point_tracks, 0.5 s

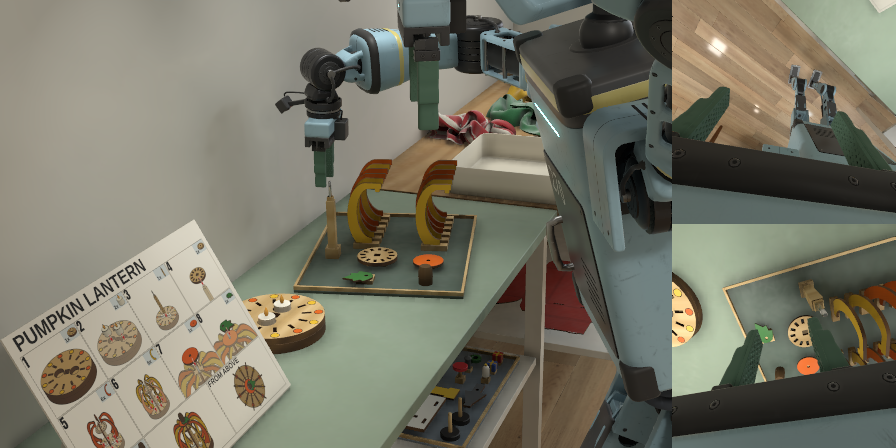R -22 -93 1946, 1 93 38, 22 -37 90, 50. L 95 -131 1102, 4 93 36, 0 -36 93, 110. Base. Camera 812, -5 -93 -36
0: (322.5, 114.3, 1.901)
1: (319.2, 180.7, 1.915)
2: (327.8, 168.8, 1.978)
10: (421.0, -9.4, 1.058)
11: (417.8, 88.3, 1.162)
12: (427.6, 118.3, 1.041)
base: (0.000, 0.000, 0.000)

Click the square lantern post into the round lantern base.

0: (325.3, 109.7, 1.946)
1: (325.2, 174.8, 1.957)
2: (332.2, 163.5, 2.021)
10: (420.7, -9.3, 1.058)
11: (417.6, 88.5, 1.162)
12: (427.4, 118.4, 1.041)
